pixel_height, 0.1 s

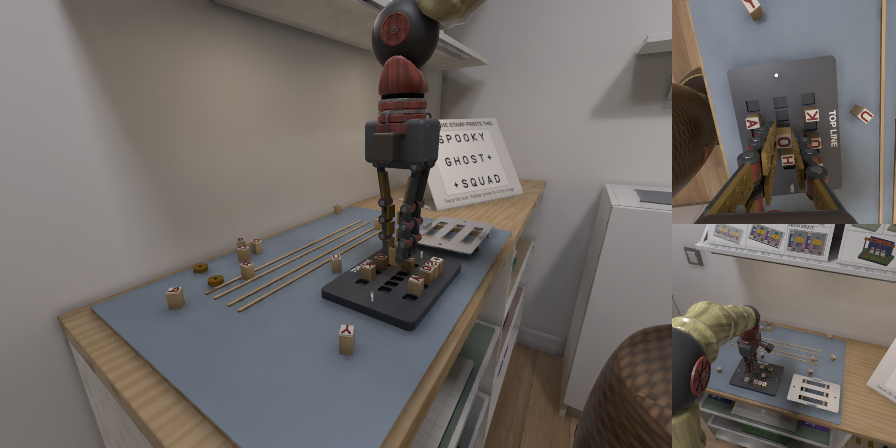R 88 176 440, 0 100 0, -74 0 67, 17. Camera 261, -1 31 95, 100 3 0

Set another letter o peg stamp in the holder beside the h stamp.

R403245074501491499494
